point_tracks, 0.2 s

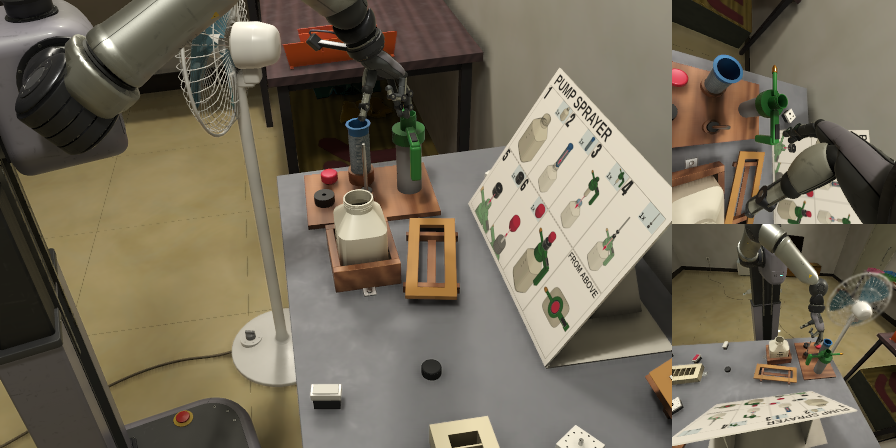R 83 -193 1212, 1 97 24, 77 -16 62, 81, tips 13 -11 103, 20 89 104, 5 90 105, -8 34 56. Base. Camera 796, -8 -81 -59
0: (382.6, 41.8, 1.183)
1: (361.2, 114.5, 1.181)
2: (402.7, 110.8, 1.243)
3: (0.013, -0.011, 0.103)
4: (0.020, 0.089, 0.104)
5: (0.005, 0.090, 0.105)
6: (-0.008, 0.034, 0.056)
base: (0.000, 0.000, 0.000)

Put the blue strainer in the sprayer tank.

0: (376.1, 42.6, 1.204)
1: (356.4, 114.8, 1.205)
2: (396.4, 109.2, 1.269)
3: (0.013, -0.010, 0.103)
